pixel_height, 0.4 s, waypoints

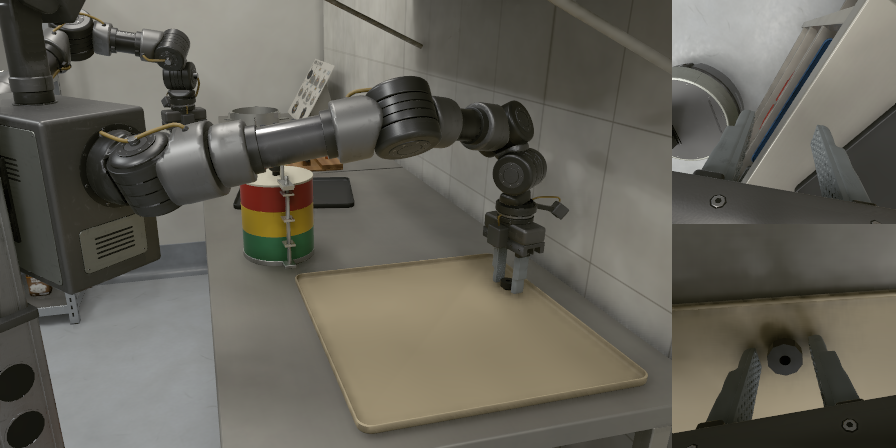R 315 465 958, 0 100 0, 40 0 -92, 42. L -408 362 1548, 0 100 1, 86 -1 51, 49. Base. Camera 484, 0 35 94, 100 0 0

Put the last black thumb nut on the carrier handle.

R507280020500500500459 L187153122 B500500500
